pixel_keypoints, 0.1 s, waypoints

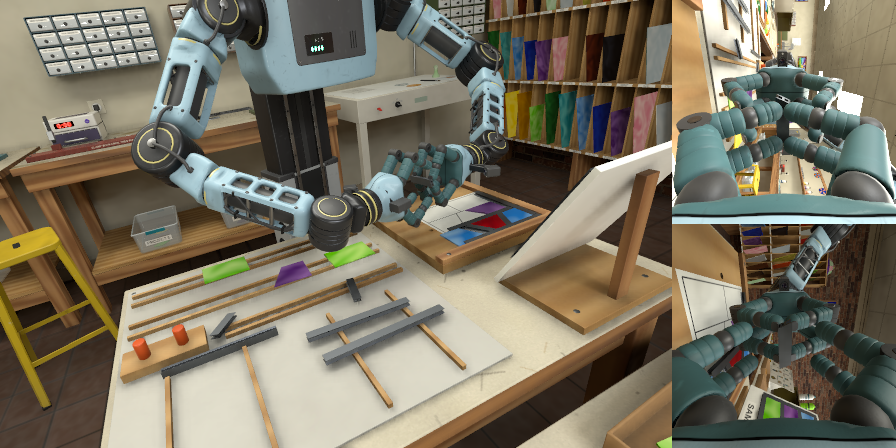R 162 -82 686, 77 -37 52, -13 -89 -44, 53, tips 19 -35 117, 19 35 118, -19 34 118, -19 -34 117. L 154 -80 680, -78 36 -52, -13 -89 -43, 0, tips 19 7 108, 19 -9 109, -19 -9 109, -19 8 109. Base. Camera 1211, -13 -89 -43

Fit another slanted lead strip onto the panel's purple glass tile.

R516477474566472479564413474t500500500i500500500m500500500r500500500 L631393516594417521596436526t500498499i500505497m500505497r500497498 B500500500
